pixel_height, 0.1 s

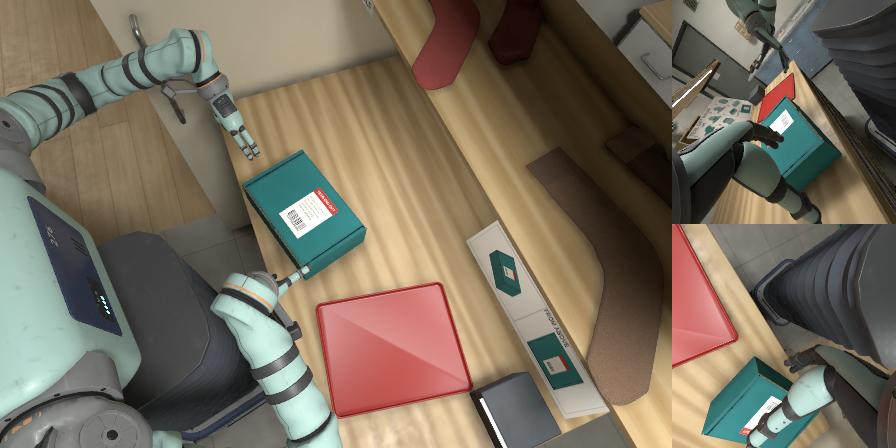R -72 731 210, 58 55 60, -66 75 -5, 81, tips 13 -11 103, 18 90 104, 3 90 105. L -200 746 522, 6 100 2, -65 3 76, 81, tips 13 10 103, 18 -89 104, 3 -90 105. Base. Camera 912, 2 92 40, 100 -2 0

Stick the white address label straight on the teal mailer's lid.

R291277181500502499500t499500500i501501500 L238140167t500500500i500500500m500500500 B500500500
